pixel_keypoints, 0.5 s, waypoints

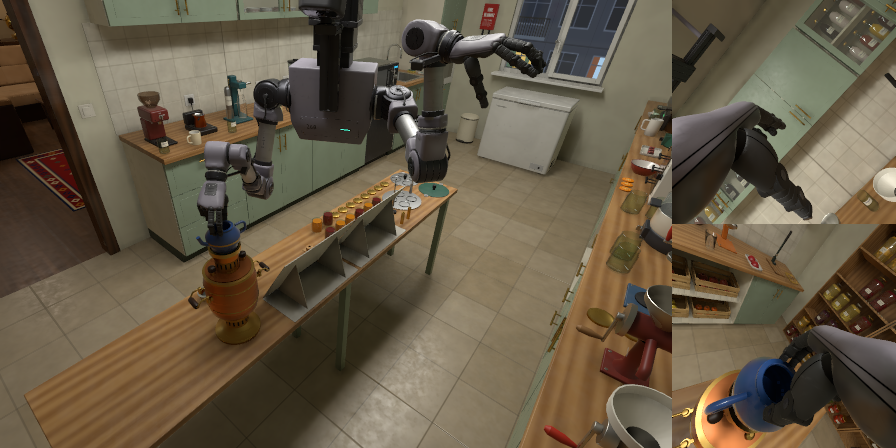R -359 4 1132, -4 84 54, -1 54 -84, 64, tips 15 6 124, 24 85 126, 5 85 125, -12 42 56, -28 40 51. L 344 -275 726, 59 80 8, -45 24 86, 96, tips 15 12 123, 26 -105 124, 5 -106 125, -16 -106 122, -40 -102 103. Base. Camera 1117, 4 -83 -55

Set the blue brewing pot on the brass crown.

R381455505389496499383514510t503531496i499484499m500485498r500500500l500500500 L636220500 B500500500
